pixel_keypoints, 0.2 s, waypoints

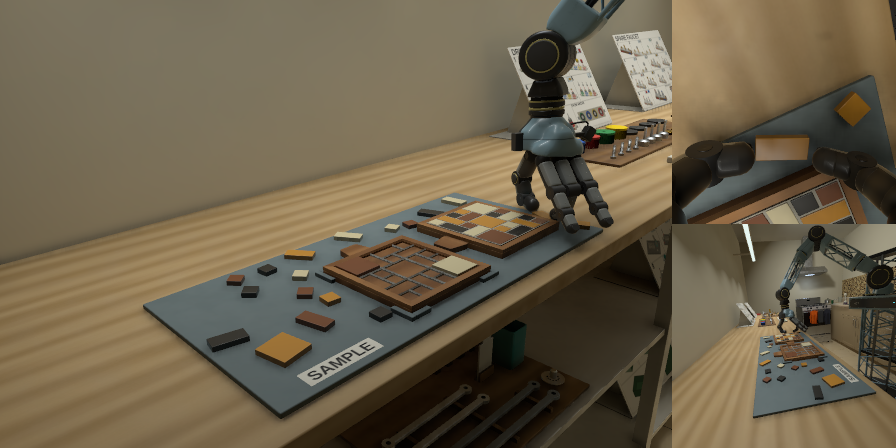R 380 -19 1039, 7 97 25, 26 22 -94, 47, tips 0 -36 158, 30 123 159, 0 34 160, -30 119 162. Camera 376, -3 -94 -35

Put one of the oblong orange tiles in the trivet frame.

R708388501696480499716491504t500502500i500502499m500496500r500505496
